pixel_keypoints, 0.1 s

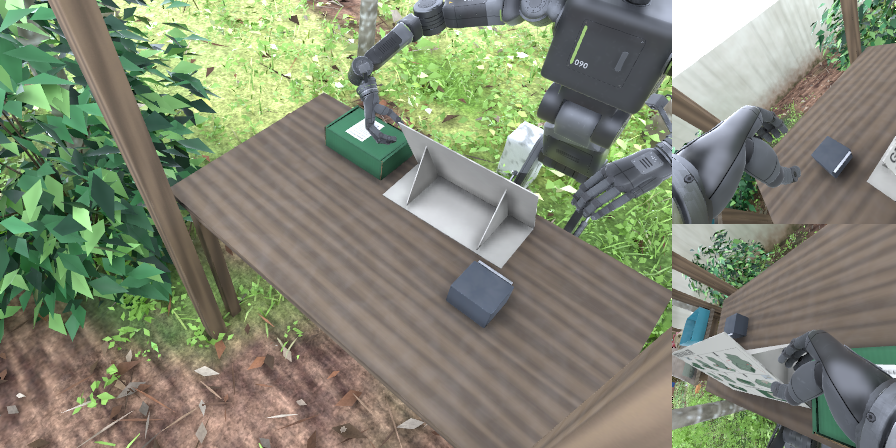R 181 -278 1416, 84 54 -8, -54 84 -3, 31, tips 15 24 125, 21 70 126, 4 70 125, -12 71 122, -28 73 109. L 506 -48 932, -24 57 78, 91 -15 39, 57, tips 15 -11 124, 21 -82 125, 4 -83 125, -13 -83 122, -28 -86 109. Base. Camera 1898, -1 -64 -77

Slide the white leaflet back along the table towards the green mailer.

R524310498564328499553354498t500495500i500505500m500505500r500505500l500505500 L798401500767458501738466499t500500500i500500500m500500500r500500500l500500500 B500500500
